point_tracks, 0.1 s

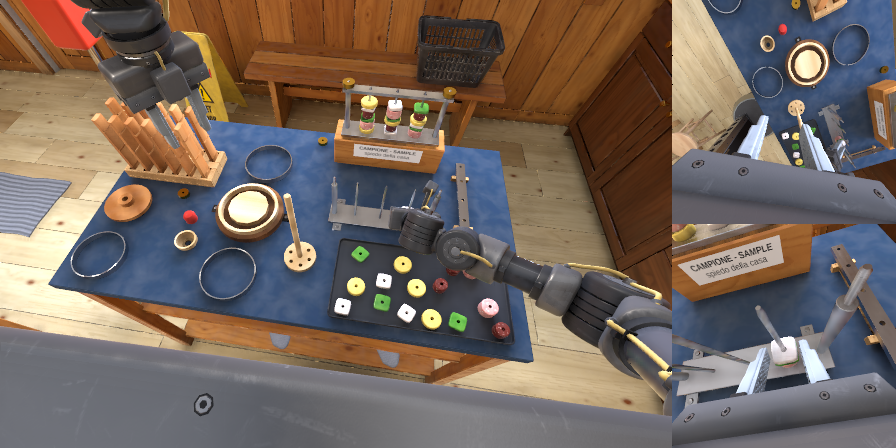R 191 -29 830, 11 -21 97, 99 13 -8, 42. L -227 -144 484, 0 53 85, 71 -59 37, 44. Base. Head 7 58. Camera 755, 0 -53 -85
0: (413.9, 221.5, 0.714)
1: (396.0, 210.5, 0.833)
2: (419.6, 213.5, 0.828)
10: (147.1, 51.5, 0.383)
11: (204.8, 119.2, 0.496)
12: (167.4, 139.5, 0.472)
base: (0.000, 0.000, 0.000)
head: (0.122, 1.012)

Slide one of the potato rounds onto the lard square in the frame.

0: (416.7, 232.7, 0.683)
1: (397.2, 219.7, 0.802)
2: (421.8, 222.6, 0.797)
10: (147.2, 51.4, 0.382)
11: (204.9, 119.1, 0.496)
12: (167.5, 139.5, 0.472)
head: (0.121, 1.012)
